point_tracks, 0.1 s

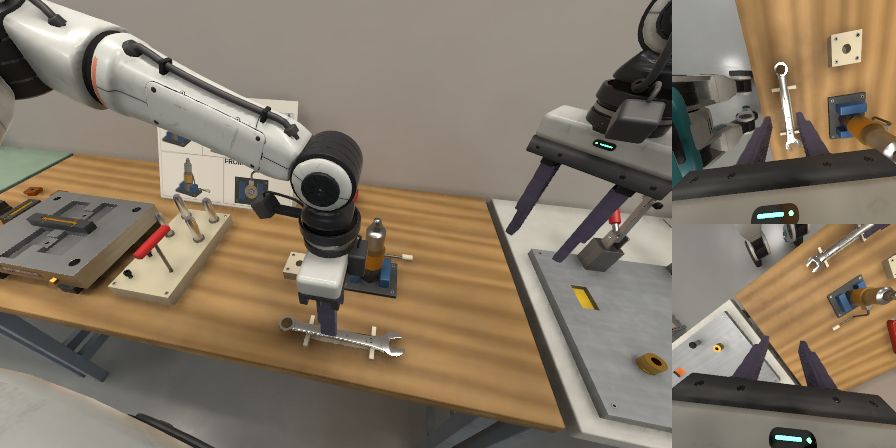R 294 20 387, 0 73 68, -60 -54 58, 55. L -5 142 429, 1 75 66, 21 -65 73, 45. Camera 499, 0 -74 -68
0: (591.8, 163.9, 0.305)
1: (566.3, 252.7, 0.365)
2: (511.7, 222.7, 0.409)
10: (330.3, 262.8, 0.350)
11: (336.1, 294.0, 0.453)
12: (327.2, 330.3, 0.405)

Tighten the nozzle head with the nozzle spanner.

0: (591.6, 164.0, 0.305)
1: (566.2, 252.8, 0.365)
2: (511.6, 222.8, 0.409)
10: (312.1, 246.3, 0.319)
11: (322.3, 284.2, 0.422)
12: (311.0, 322.2, 0.374)
